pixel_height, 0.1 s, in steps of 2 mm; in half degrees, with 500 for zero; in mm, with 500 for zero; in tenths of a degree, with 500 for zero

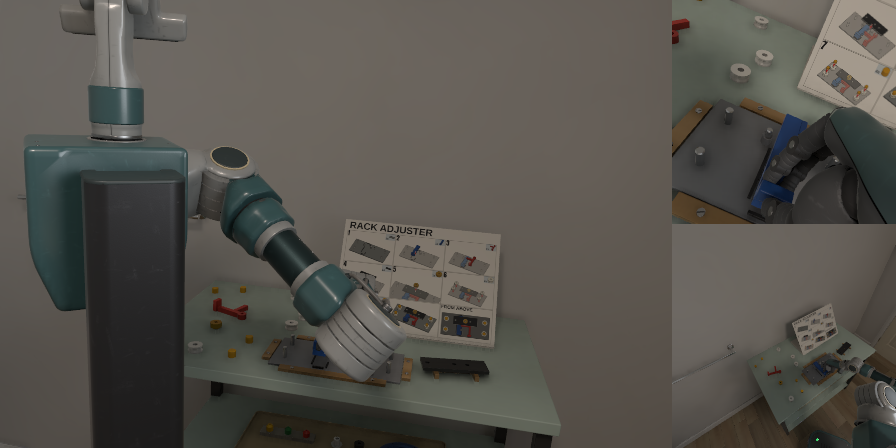R 4 549 1162, -31 94 12, 19 -6 98, 8, tips 15 30 124, 24 53 126, 6 53 125, -10 43 56, -22 42 51. Base. Camera 1478, 2 23 97, 100 -7 0

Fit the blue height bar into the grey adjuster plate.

R321341463501500500492t501511497i498494497m500495497r500500500l501499500 B500500500
